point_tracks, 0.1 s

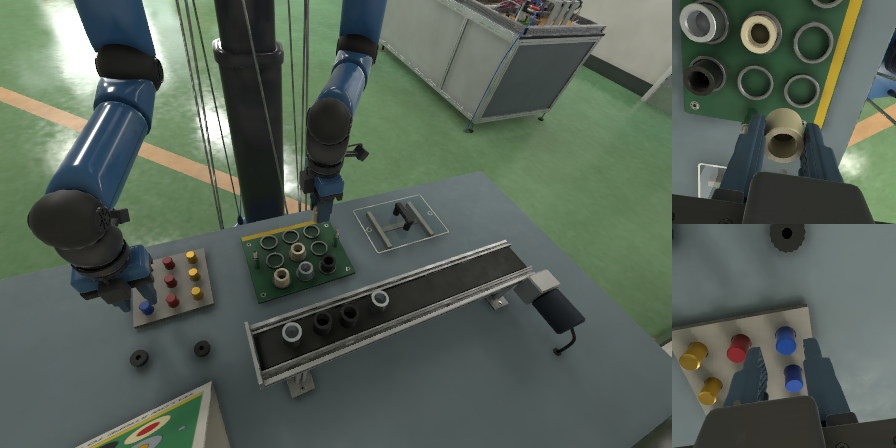R -359 136 552, -12 63 76, -91 23 -33, 32. L -36 -30 682, -11 64 76, -39 -73 56, 30. Base. Camera 614, 12 -64 -76
0: (107.6, 262.5, 0.461)
1: (153.4, 293.4, 0.561)
2: (121.1, 302.3, 0.544)
10: (323.4, 168.3, 0.591)
11: (315.0, 202.1, 0.696)
12: (323.1, 218.0, 0.668)
base: (0.000, 0.000, 0.000)

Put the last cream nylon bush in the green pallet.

0: (107.5, 262.7, 0.460)
1: (153.3, 293.5, 0.561)
2: (121.0, 302.4, 0.543)
10: (316.8, 164.9, 0.599)
11: (311.4, 203.3, 0.696)
12: (314.5, 209.4, 0.685)
